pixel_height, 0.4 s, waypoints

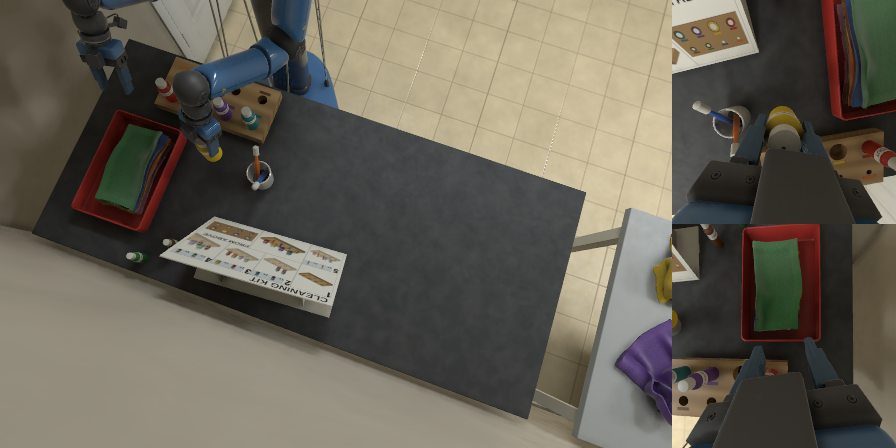R -590 976 549, -8 88 -47, -99 0 17, 57. L -350 1000 392, -17 97 -20, -77 0 64, 49. Base. Camera 1188, 0 98 18, 100 0 0

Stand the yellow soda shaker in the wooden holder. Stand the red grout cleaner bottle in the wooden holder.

R087102241486501503500 L195134181500500500490 B500500500
